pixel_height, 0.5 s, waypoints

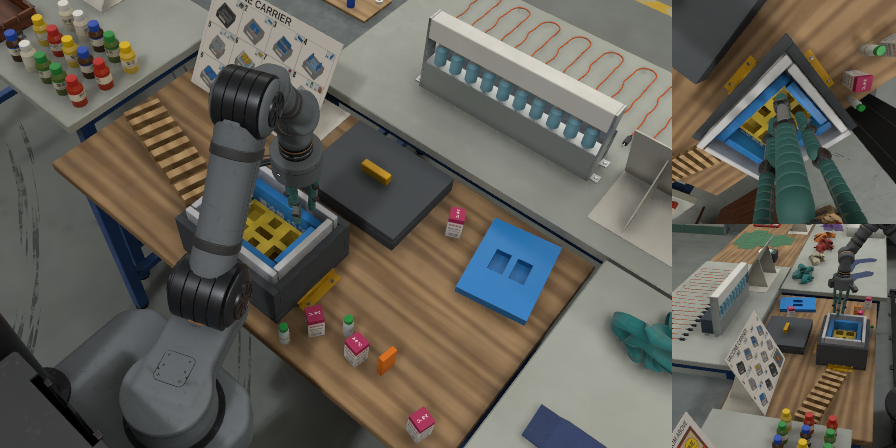R -56 1157 884, 1 100 6, 75 3 -66, 34. Base. Camera 1345, 1 81 59, 100 -2 0

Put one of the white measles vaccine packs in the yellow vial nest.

R369198195518502495509 B500500500
